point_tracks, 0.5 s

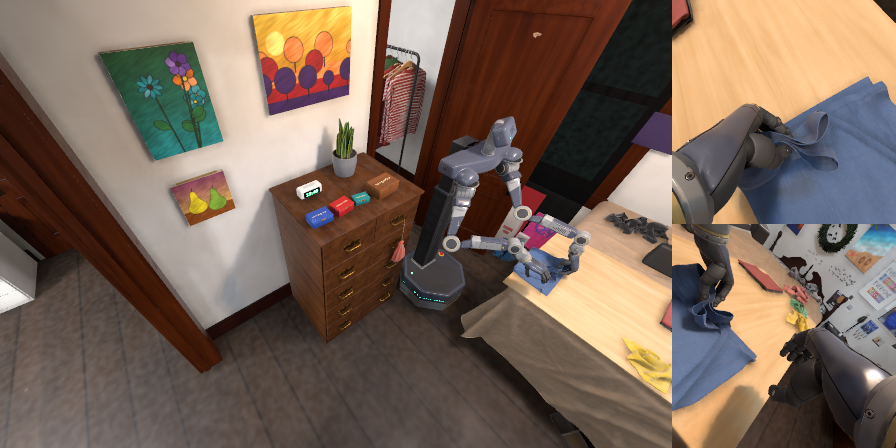R 1079 285 1488, 26 80 54, 80 13 -58, 50, tips 15 14 124, 21 79 125, 4 79 125, -12 80 122, -27 82 109. L 1304 272 1620, -40 48 78, -55 -81 22, 0, tips 15 -43 123, 24 -57 126, 4 -57 125, -13 -52 122, -28 -54 109. Base. Camera 1380, 0 -72 -69
0: (537.7, 259.7, 1.423)
1: (526.8, 274.2, 1.508)
2: (542.7, 277.3, 1.468)
3: (0.015, 0.014, 0.124)
4: (0.021, 0.079, 0.125)
5: (0.004, 0.079, 0.125)
6: (-0.012, 0.080, 0.122)
7: (-0.027, 0.082, 0.109)
10: (578.8, 261.7, 1.526)
11: (555.4, 267.8, 1.622)
12: (557.8, 270.7, 1.618)
13: (0.015, -0.043, 0.123)
14: (0.024, -0.057, 0.126)
15: (0.004, -0.057, 0.125)
16: (-0.013, -0.052, 0.122)
17: (-0.028, -0.054, 0.109)
base: (0.000, 0.000, 0.000)

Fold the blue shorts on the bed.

0: (537.7, 259.6, 1.423)
1: (526.8, 274.2, 1.508)
2: (542.7, 277.3, 1.468)
10: (579.1, 261.8, 1.525)
11: (554.6, 266.7, 1.623)
12: (559.7, 272.5, 1.613)
13: (0.016, -0.027, 0.124)
14: (0.021, -0.064, 0.125)
15: (0.004, -0.063, 0.125)
16: (-0.013, -0.063, 0.122)
17: (-0.027, -0.065, 0.109)
